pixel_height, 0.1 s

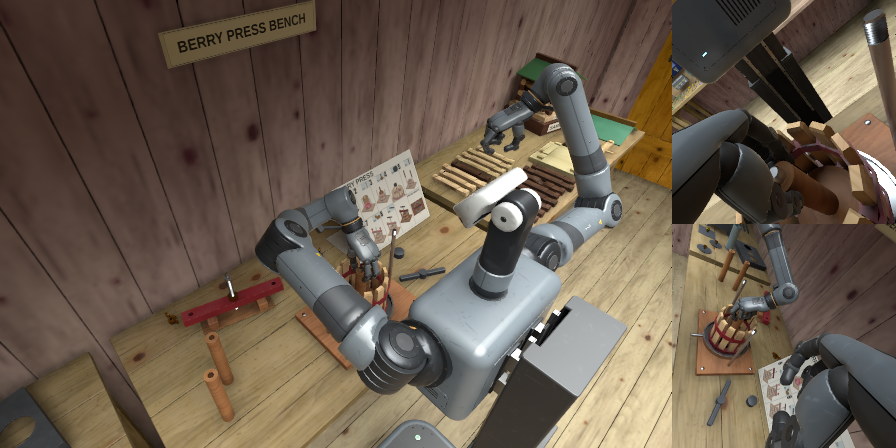R 441 576 960, 0 100 1, -100 0 -5, 16, tips 17 24 107, 26 69 109, 6 44 75, -13 41 67. L 63 866 777, 0 100 -1, -67 1 74, 26, tips 17 -24 123, 25 -66 125, 6 -66 124, -14 -43 56. Base. Camera 1057, -1 66 75, 100 1 0

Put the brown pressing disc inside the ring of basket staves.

R497151481500500500501t500500500i500500500m500500500r500500499 L360274181500500500485t503480494i499511497m500508497r500500500 B500500500
